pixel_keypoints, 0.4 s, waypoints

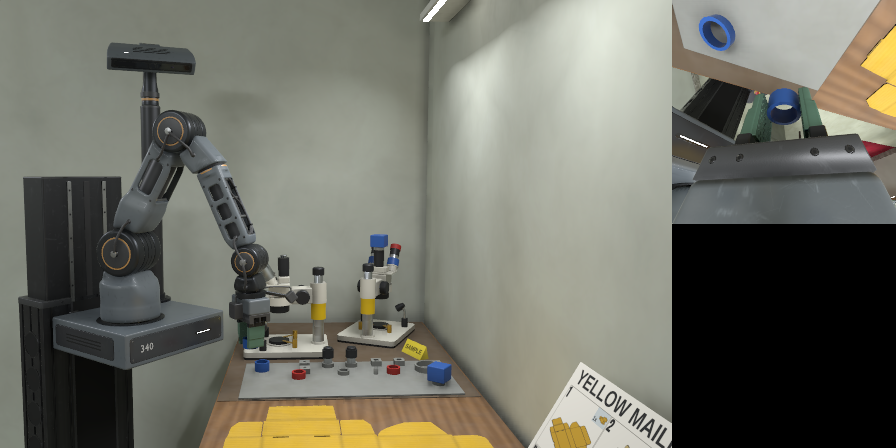R -198 270 1411, 0 100 9, 56 7 -82, 35. Base. Camera 1306, 1 -100 -9

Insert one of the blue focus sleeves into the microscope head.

R407525573408594564411596585 B500500500
